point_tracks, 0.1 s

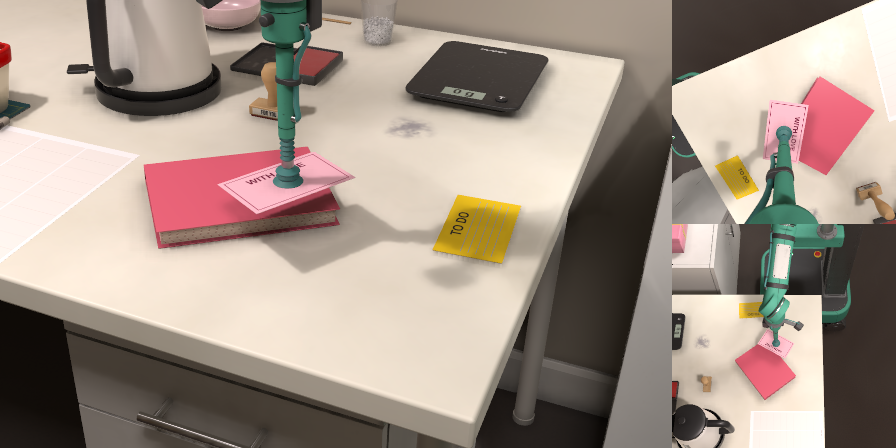R -51 -46 994, 0 85 53, -82 -30 49, 0. Camera 1300, 1 -85 -53
0: (284.3, 75.5, 0.931)
1: (294.6, 183.0, 0.989)
2: (279.8, 177.7, 0.999)

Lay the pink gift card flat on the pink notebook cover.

0: (265.1, 66.2, 0.954)
1: (274.2, 172.0, 1.012)
2: (261.8, 165.7, 1.024)
